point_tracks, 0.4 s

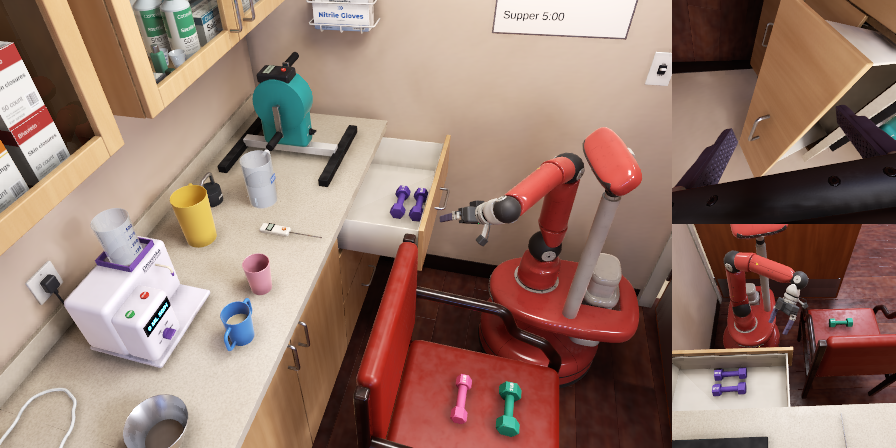R 398 -14 1658, -40 12 91, -91 -4 -40, 110. Camera 1969, -7 -75 -66
0: (482.0, 213.6, 1.549)
1: (473.5, 219.4, 1.684)
2: (440.8, 217.7, 1.632)

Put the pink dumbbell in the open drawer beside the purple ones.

0: (477.4, 225.6, 1.536)
1: (470.0, 240.0, 1.663)
2: (436.7, 237.1, 1.612)
